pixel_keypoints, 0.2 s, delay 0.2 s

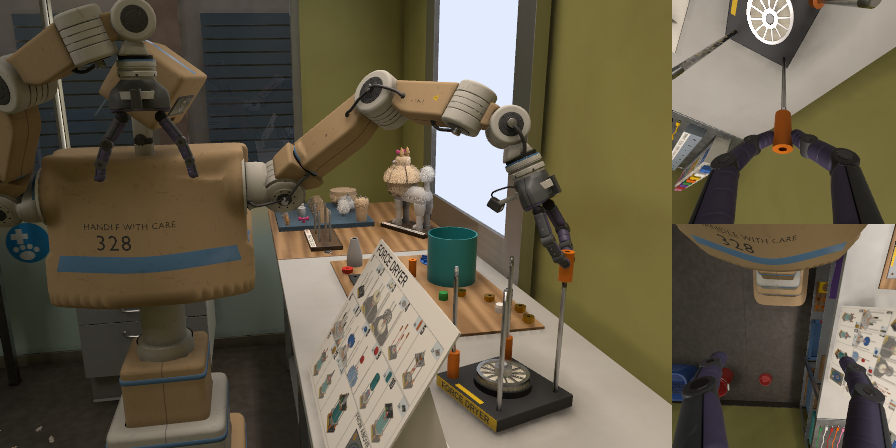R -312 -87 940, 2 97 25, 99 -6 16, 126, tips 0 -74 146, 0 74 147. L 379 54 940, 40 92 -5, 57 -20 80, 14, tips 0 14 145, 0 -16 146. Base. Camera 576, -2 -97 -26

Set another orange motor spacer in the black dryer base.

R304309500 L696468507727564501724568513t500481490i500532483 B500500500
